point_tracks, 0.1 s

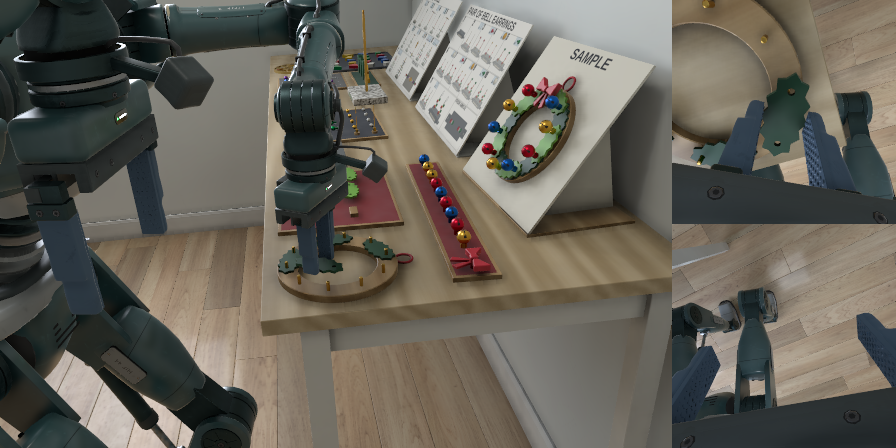R -164 22 459, 7 90 43, -11 44 -89, 110. L -24 45 812, 7 90 44, -46 42 -78, 33. Base. Camera 1253, -7 -90 -43
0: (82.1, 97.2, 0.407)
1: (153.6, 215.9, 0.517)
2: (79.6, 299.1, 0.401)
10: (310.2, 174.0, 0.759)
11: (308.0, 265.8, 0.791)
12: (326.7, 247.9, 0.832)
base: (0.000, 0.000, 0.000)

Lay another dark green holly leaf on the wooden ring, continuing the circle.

0: (81.9, 97.3, 0.407)
1: (153.5, 215.9, 0.517)
2: (79.4, 299.1, 0.401)
10: (304.4, 177.7, 0.765)
11: (303.9, 267.2, 0.800)
12: (320.0, 252.0, 0.835)
